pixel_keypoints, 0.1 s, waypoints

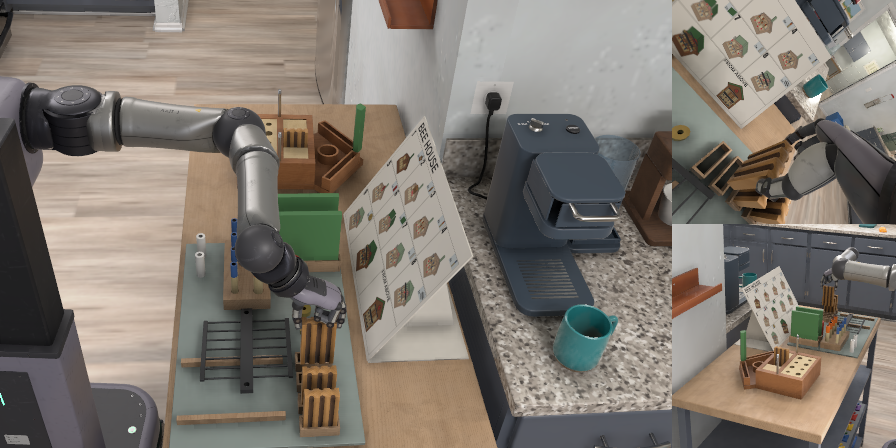R -27 160 1204, -7 76 64, 99 -1 11, 34, tips 13 7 105, 13 70 106, 5 38 53, -8 35 47. Base. Camera 1897, 6 -76 -65

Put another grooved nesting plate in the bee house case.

R490469469473557473498556471t501517498i501482498m500500500r500500500 B500500500
